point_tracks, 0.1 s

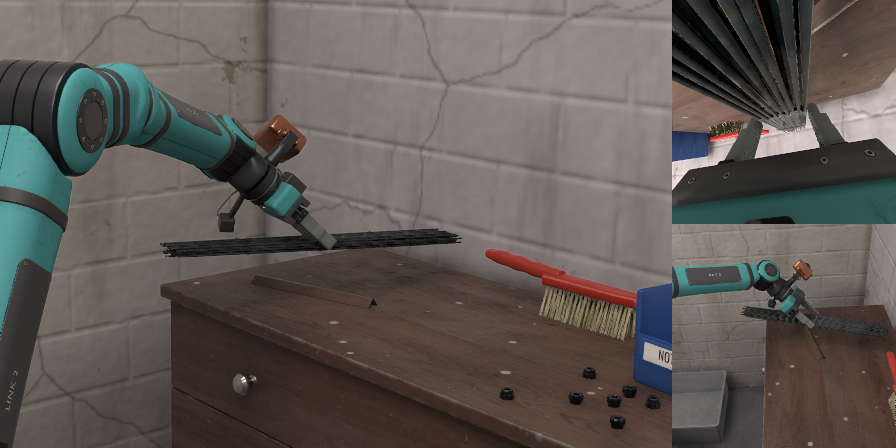R -29 21 1827, 65 62 44, -43 -18 89, 61. Camera 511, 2 -98 -21
0: (267.2, 189.4, 1.774)
1: (327.8, 240.5, 1.791)
2: (307.1, 231.0, 1.863)

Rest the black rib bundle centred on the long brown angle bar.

0: (271.9, 198.5, 1.765)
1: (329.6, 247.0, 1.803)
2: (304.5, 239.0, 1.860)
